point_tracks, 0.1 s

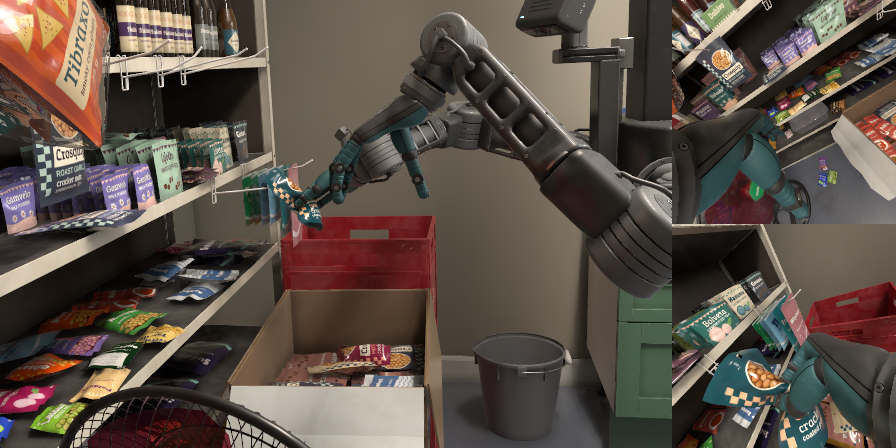R -79 -48 1613, -82 57 7, 2 -10 99, 2, tips 13 27 123, 18 44 123, 5 45 125, -13 47 122. L 64 -45 1057, 5 98 21, 100 -3 -8, 96, tips 15 12 123, 21 -106 124, 4 -106 125, -13 -107 122. Base. Camera 1159, -5 -98 -21
0: (343.8, 168.8, 1.605)
1: (297.9, 201.0, 1.602)
2: (298.6, 200.3, 1.624)
3: (0.013, 0.027, 0.123)
4: (0.018, 0.044, 0.123)
5: (0.005, 0.045, 0.125)
6: (-0.013, 0.047, 0.122)
10: (377.1, 105.3, 1.032)
11: (421.4, 189.5, 1.052)
12: (339.4, 192.3, 1.061)
13: (0.015, 0.012, 0.123)
14: (0.021, -0.106, 0.124)
15: (0.004, -0.106, 0.125)
16: (-0.013, -0.107, 0.122)
base: (0.000, 0.000, 0.000)

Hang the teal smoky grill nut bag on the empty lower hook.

0: (342.4, 171.1, 1.606)
1: (296.7, 203.3, 1.605)
2: (297.3, 202.6, 1.625)
3: (0.017, 0.038, 0.120)
4: (0.019, 0.036, 0.120)
5: (0.005, 0.041, 0.123)
10: (377.1, 105.3, 1.032)
11: (421.4, 189.4, 1.052)
12: (339.4, 192.3, 1.061)
